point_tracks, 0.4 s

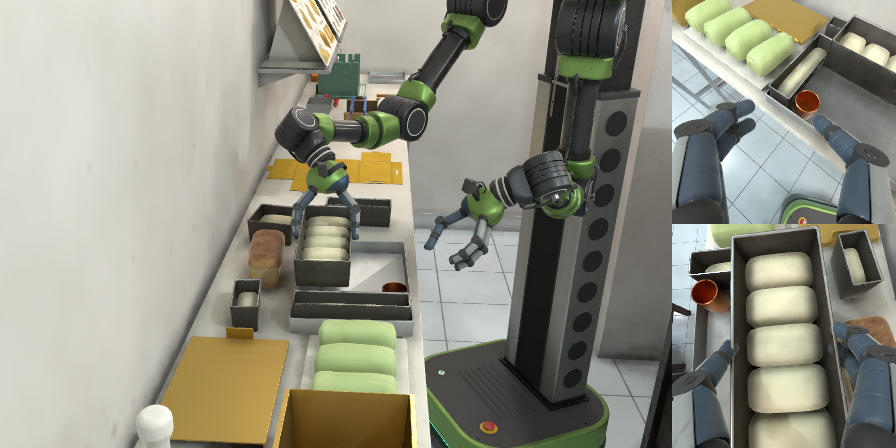R -22 16 1463, -3 98 -22, -100 -3 3, 102, tips 0 -61 146, 12 58 147, -12 58 147. L 207 52 1339, -66 74 -9, -51 -36 78, 63, tips 0 41 146, 12 -40 147, -12 -39 147. Base. Camera 726, 1 -91 -41
0: (326.6, 175.4, 1.489)
1: (353.9, 231.6, 1.461)
2: (295.2, 230.0, 1.465)
3: (0.000, -0.061, 0.146)
4: (0.012, 0.058, 0.147)
5: (-0.012, 0.058, 0.147)
10: (484.5, 203.7, 1.350)
11: (430.5, 242.2, 1.372)
12: (458.1, 259.2, 1.306)
13: (0.000, 0.041, 0.146)
14: (0.012, -0.040, 0.147)
15: (-0.012, -0.039, 0.147)
base: (0.000, 0.000, 0.000)

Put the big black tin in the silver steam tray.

0: (326.8, 192.4, 1.506)
1: (350.2, 248.2, 1.478)
2: (299.3, 246.8, 1.482)
3: (0.000, -0.032, 0.147)
4: (0.012, 0.033, 0.147)
5: (-0.012, 0.031, 0.147)
10: (484.7, 203.4, 1.350)
11: (430.7, 242.0, 1.372)
12: (458.2, 258.9, 1.306)
13: (0.000, 0.041, 0.145)
14: (0.012, -0.040, 0.146)
15: (-0.012, -0.039, 0.146)
